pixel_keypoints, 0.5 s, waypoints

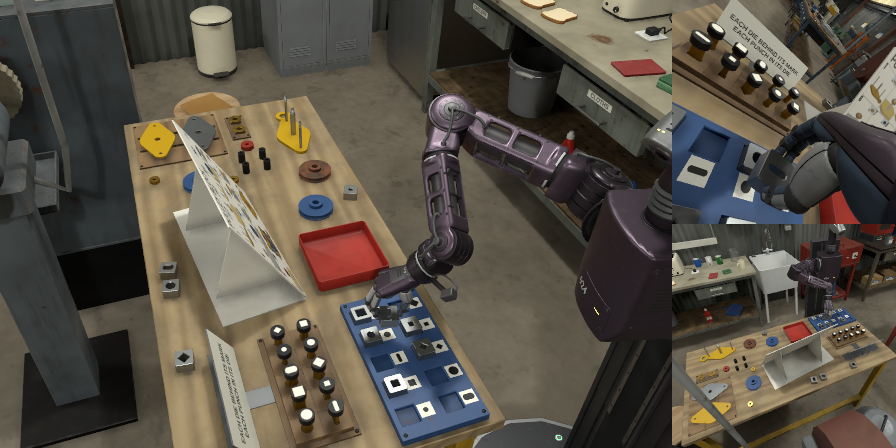R 102 175 1238, -5 73 68, -100 -2 -5, 30, tips 12 15 104, 20 58 105, 5 59 105, -8 36 47, -18 36 42. Base. Camera 1843, 1 -76 -65

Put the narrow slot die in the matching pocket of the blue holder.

R557624470555679475538685469t502524494i499487496m500489496r500499500l500500500 B500500500
